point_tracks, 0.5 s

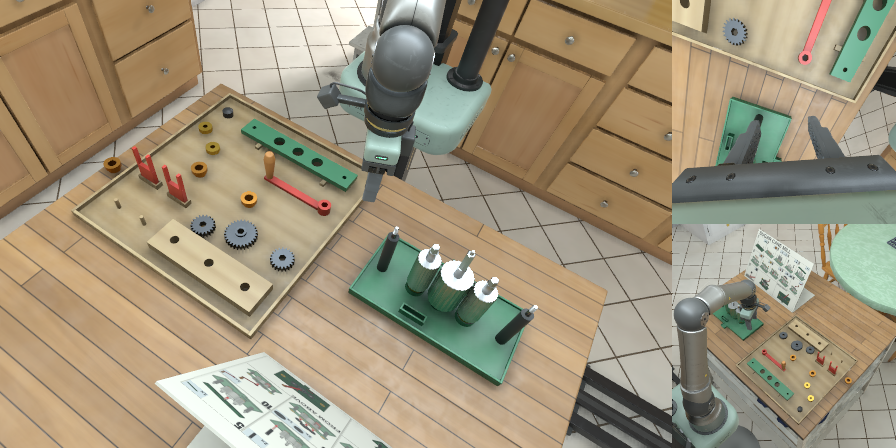R 58 -73 731, -11 58 81, 13 -80 59, 57. Base. Camera 718, 10 -58 -81
0: (385.2, 122.1, 0.635)
1: (368.6, 196.0, 0.709)
2: (372.7, 161.2, 0.754)
base: (0.000, 0.000, 0.000)

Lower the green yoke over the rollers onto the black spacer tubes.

0: (338.7, 100.6, 0.722)
1: (323.9, 167.2, 0.797)
2: (338.3, 139.5, 0.841)
